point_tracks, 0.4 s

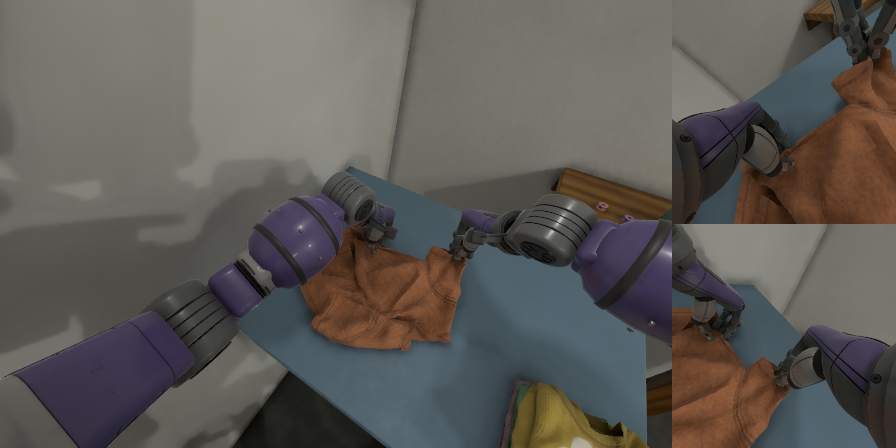R 237 56 583, -14 66 74, 9 -74 67, 0, tips 14 42 125, 22 50 126, 4 49 126, -12 47 122. L 94 46 671, 1 73 69, -57 57 -59, 13, tips 15 -31 124, 21 -59 125, 4 -60 125, -13 -51 122. Base. Head 8 48. Camera 544, 0 -67 -74
0: (487.5, 209.5, 0.494)
1: (456.7, 255.8, 0.576)
2: (454.8, 247.6, 0.590)
3: (0.014, 0.042, 0.125)
4: (0.022, 0.050, 0.126)
5: (0.004, 0.049, 0.126)
6: (-0.012, 0.047, 0.122)
10: (381.7, 202.3, 0.588)
11: (372.9, 247.8, 0.661)
12: (380.0, 238.9, 0.681)
13: (0.015, -0.031, 0.124)
14: (0.021, -0.059, 0.125)
15: (0.004, -0.060, 0.125)
16: (-0.013, -0.051, 0.122)
base: (0.000, 0.000, 0.000)
head: (0.139, 0.836)

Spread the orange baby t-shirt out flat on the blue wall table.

0: (487.6, 209.6, 0.494)
1: (456.7, 255.8, 0.576)
2: (454.8, 247.5, 0.590)
3: (0.022, 0.088, 0.098)
4: (0.017, 0.023, 0.111)
5: (0.005, 0.033, 0.117)
10: (381.3, 203.0, 0.587)
11: (374.0, 246.7, 0.664)
12: (378.3, 241.3, 0.675)
13: (0.015, -0.039, 0.124)
14: (0.021, -0.052, 0.125)
15: (0.004, -0.052, 0.125)
16: (-0.013, -0.047, 0.122)
